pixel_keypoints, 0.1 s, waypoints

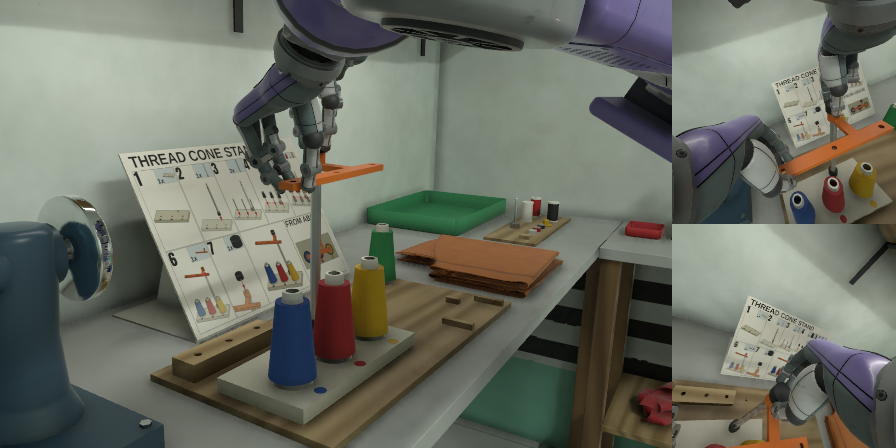R -25 -111 785, -2 97 23, -50 -21 84, 26, tips 15 26 124, 24 66 126, 6 67 126, -9 42 57. L -46 -49 661, 16 88 45, 83 13 -55, 16, tips 15 -30 124, 24 -61 125, 7 -61 125, -10 -43 56. Base. Camera 360, 1 -98 -21

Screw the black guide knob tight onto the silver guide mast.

R481227501495374508464370493t500498500i500502500m500502500r500500500 L436267500465432505451429494t501488497i499504499m500506498r500500500 B500500500
